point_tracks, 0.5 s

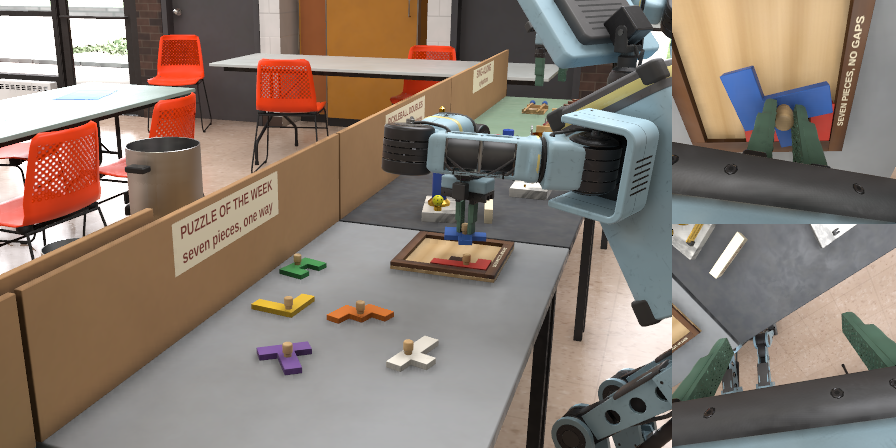R 570 -384 2141, 1 95 31, 68 -23 69, 110. L 297 9 1849, 0 95 30, 81 18 -57, 17. Base. Camera 661, -1 -95 -31
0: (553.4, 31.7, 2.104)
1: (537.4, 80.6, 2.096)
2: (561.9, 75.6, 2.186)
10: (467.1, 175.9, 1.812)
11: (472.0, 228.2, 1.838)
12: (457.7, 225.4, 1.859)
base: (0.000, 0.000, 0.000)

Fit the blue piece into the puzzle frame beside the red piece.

0: (553.4, 31.8, 2.104)
1: (537.4, 80.7, 2.096)
2: (561.9, 75.7, 2.186)
10: (475.9, 178.9, 1.803)
11: (477.0, 231.0, 1.831)
12: (470.2, 229.0, 1.846)
